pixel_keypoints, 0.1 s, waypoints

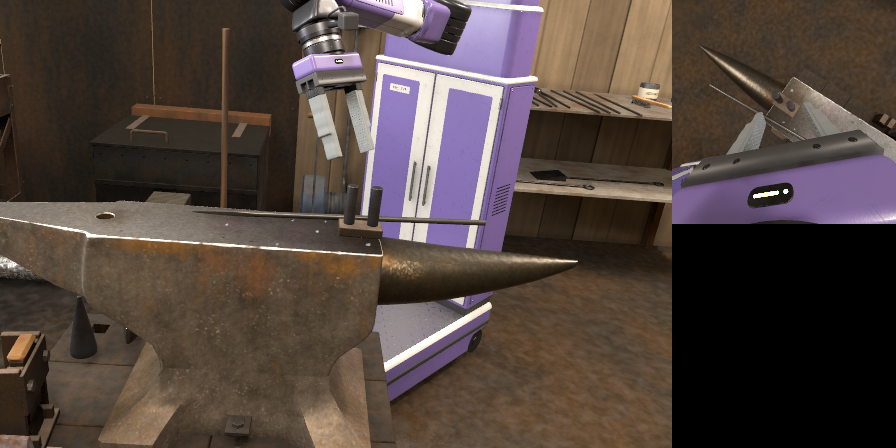R 22 -120 946, 26 96 6, -67 23 -70, 67. Camera 713, 8 -92 -37

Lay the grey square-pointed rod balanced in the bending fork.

R480281501517382519493398508
